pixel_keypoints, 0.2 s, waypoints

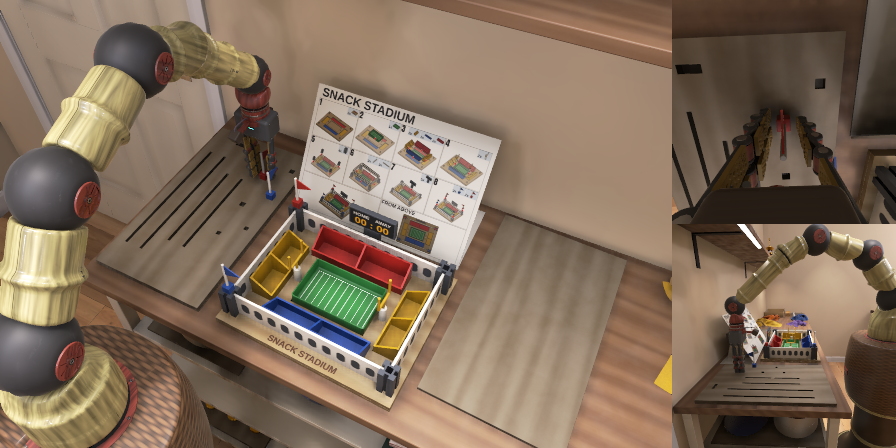R -178 -135 1480, 1 65 76, 89 35 -31, 33. Base. Camera 1085, -1 -65 -76

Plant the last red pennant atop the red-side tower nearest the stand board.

R422364503418414503436424503
